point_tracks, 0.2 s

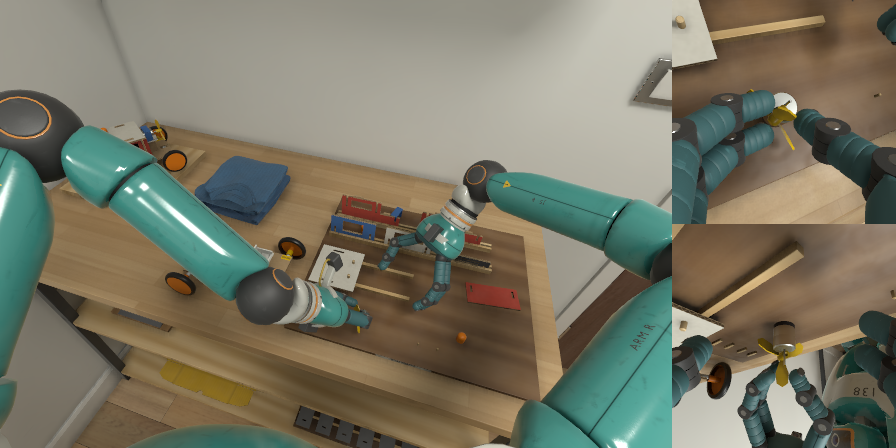R 128 111 670, -54 78 31, 56 61 -56, 89, tips 0 -54 146, 12 53 147, -12 53 147. L 34 157 632, 53 28 80, 76 27 -59, 11, tips 0 15 145, 12 -14 147, -12 -14 147. Base. Camera 621, 3 -71 -71
0: (441.9, 232.7, 0.633)
1: (383.5, 262.1, 0.701)
2: (422.2, 302.6, 0.640)
3: (0.000, -0.054, 0.146)
4: (0.012, 0.053, 0.147)
5: (-0.012, 0.053, 0.147)
10: (315.9, 303.6, 0.536)
11: (360.9, 314.1, 0.623)
12: (347.2, 306.8, 0.642)
13: (0.000, 0.015, 0.145)
14: (0.012, -0.014, 0.147)
15: (-0.012, -0.014, 0.147)
base: (0.000, 0.000, 0.000)

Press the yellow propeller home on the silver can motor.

0: (441.9, 232.7, 0.633)
1: (383.5, 262.1, 0.701)
2: (422.3, 302.7, 0.640)
10: (316.0, 303.6, 0.536)
11: (359.0, 313.0, 0.626)
12: (349.1, 307.8, 0.639)
13: (0.000, 0.010, 0.145)
14: (0.012, -0.009, 0.147)
15: (-0.012, -0.009, 0.147)
